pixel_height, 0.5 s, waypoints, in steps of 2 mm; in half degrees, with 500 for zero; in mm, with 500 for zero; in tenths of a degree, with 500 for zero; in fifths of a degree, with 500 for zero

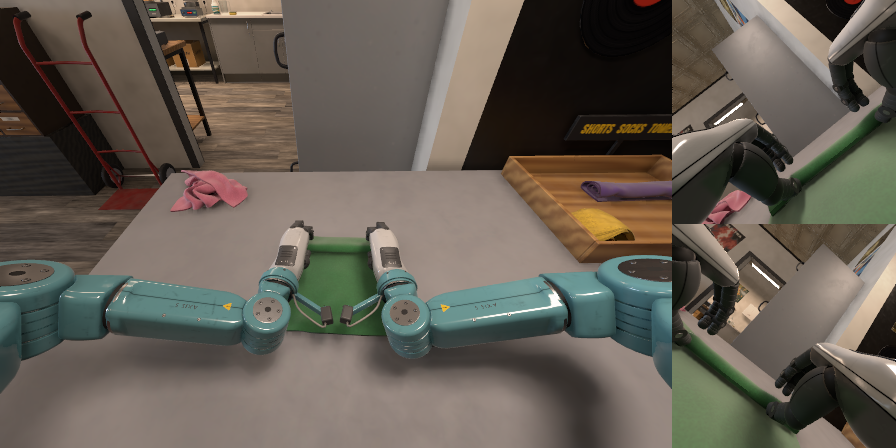R 79 428 389, -7 70 71, 3 -71 71, 21, tips 15 29 124, 21 65 126, 4 65 125. L -63 428 392, 12 70 71, -2 71 -70, 21, tips 15 -29 124, 21 -65 125, 4 -65 125. Base. Head 0 43. Camera 1283, 0 68 73, 100 0 0

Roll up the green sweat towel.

R373251435486500500499t500500500i500499500m499500500 L304250435486500500499t500499500i500500500m500500500 B500500500
